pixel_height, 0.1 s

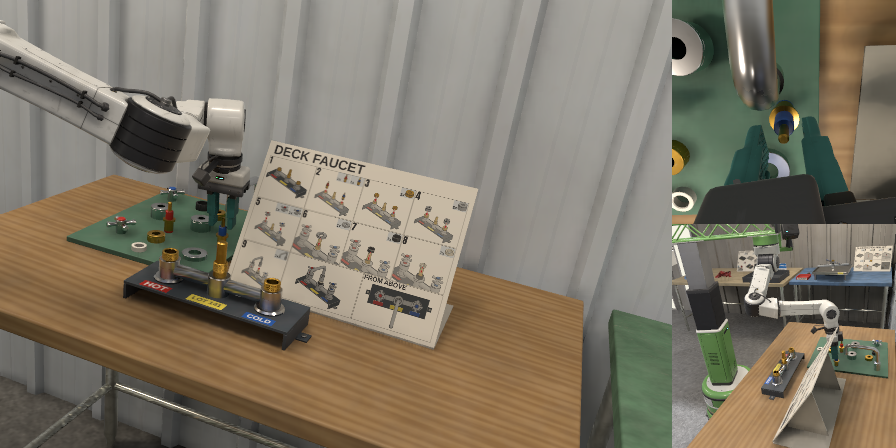R -166 528 1325, 2 99 12, 98 0 -19, 30. Base. Camera 606, 5 35 93, 99 -14 0

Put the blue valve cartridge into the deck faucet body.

R221226063500500500500 B500500500
